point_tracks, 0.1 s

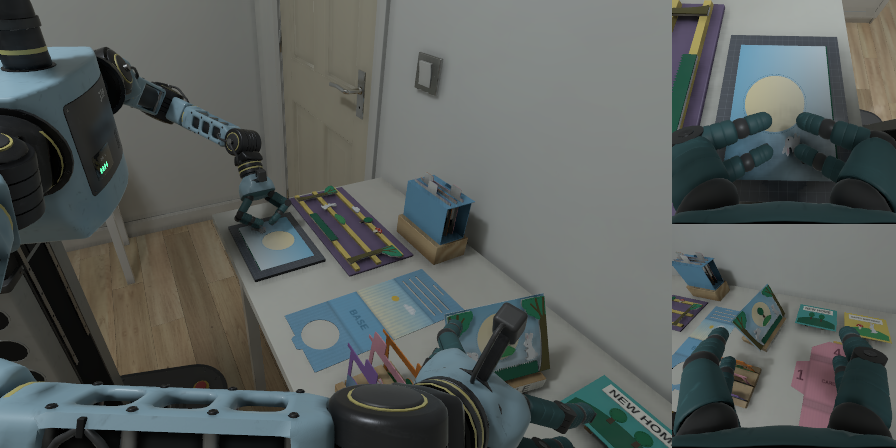R 162 154 393, 61 11 78, 68 42 -60, 112, tips 19 -66 131, 19 66 131, -19 66 131, -19 -66 131. L -164 11 972, 29 95 -7, -89 24 -40, 20, tips 19 18 109, 19 -18 109, -19 -18 109, -19 18 110. Base. Camera 565, 3 -83 -56
0: (454.7, 413.0, 0.299)
1: (444.3, 341.1, 0.432)
2: (571.4, 430.4, 0.354)
3: (0.019, -0.066, 0.131)
4: (0.019, 0.066, 0.131)
5: (-0.019, 0.066, 0.131)
6: (-0.019, -0.066, 0.131)
10: (253.4, 180.6, 0.980)
11: (259.1, 229.8, 0.964)
12: (275.0, 225.7, 0.980)
13: (0.019, 0.018, 0.109)
14: (0.019, -0.018, 0.109)
15: (-0.019, -0.018, 0.109)
16: (-0.019, 0.018, 0.110)
base: (0.000, 0.000, 0.000)

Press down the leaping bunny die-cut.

0: (454.8, 412.8, 0.299)
1: (444.4, 340.8, 0.432)
2: (571.4, 430.2, 0.354)
10: (254.3, 177.1, 0.975)
11: (260.0, 226.6, 0.959)
12: (276.4, 222.3, 0.975)
13: (0.019, 0.019, 0.109)
14: (0.019, -0.019, 0.109)
15: (-0.019, -0.019, 0.109)
16: (-0.019, 0.023, 0.112)
